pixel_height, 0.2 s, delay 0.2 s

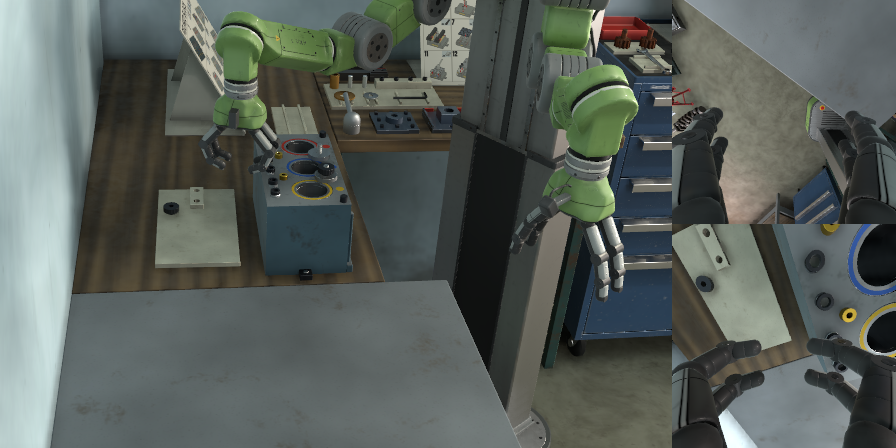R -130 835 1599, 0 100 0, 98 0 -19, 42, tips 18 -29 130, 18 30 131, -18 29 131, -18 -29 131. L 370 726 1147, 0 100 0, -68 0 74, 126, tips 18 74 147, 18 -74 147, -18 -74 147, -18 74 147. Base. Camera 1017, 3 51 86, 100 -6 0

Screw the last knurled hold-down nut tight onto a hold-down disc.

R224169172500477500499t500500500i500500500m500501500r500500500 L564263291500500500500 B500500500
